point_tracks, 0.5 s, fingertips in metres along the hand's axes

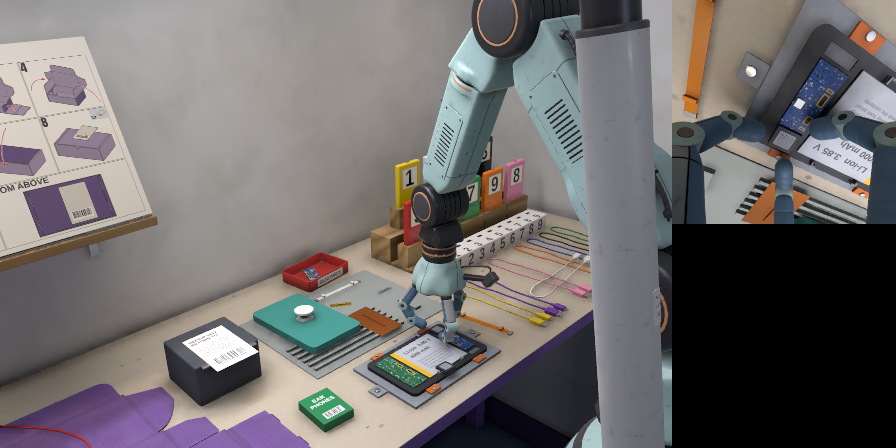R 187 194 1133, 5 92 39, -75 29 -59, 43, tips 0 -27 133, 28 17 134, -24 14 133. Base. Camera 1426, -5 -93 -37
0: (437.7, 270.3, 1.087)
1: (447.8, 322.0, 1.152)
2: (425.6, 335.4, 1.115)
3 thumb: (0.000, -0.027, 0.133)
4 index: (0.028, 0.017, 0.134)
5 middle: (-0.024, 0.014, 0.133)
base: (0.000, 0.000, 0.000)

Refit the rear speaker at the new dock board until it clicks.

0: (433.2, 270.9, 1.081)
1: (437.4, 328.7, 1.134)
2: (415.9, 337.5, 1.096)
4 index: (0.024, 0.014, 0.133)
5 middle: (-0.025, 0.014, 0.133)
